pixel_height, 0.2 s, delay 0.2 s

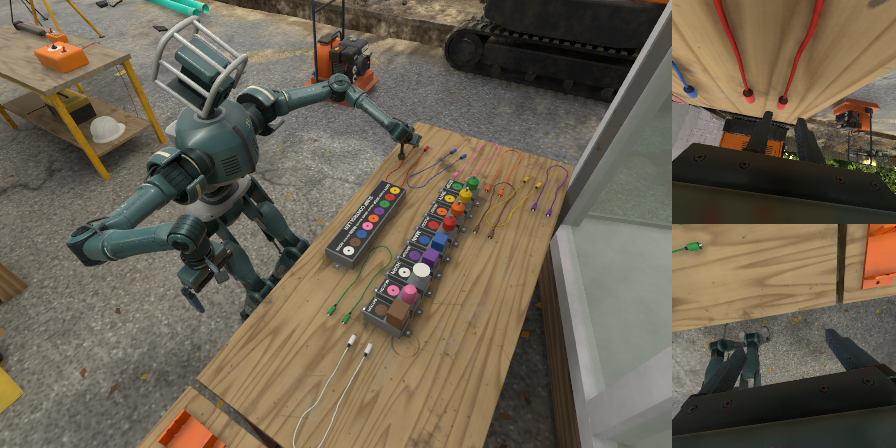R -327 753 482, 0 100 0, -49 0 -87, 110. L 293 941 1334, 40 65 65, -84 -1 54, 32. Base. Camera 988, -3 74 67, 100 4 0

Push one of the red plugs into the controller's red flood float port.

R216288235 L415141027500504499500
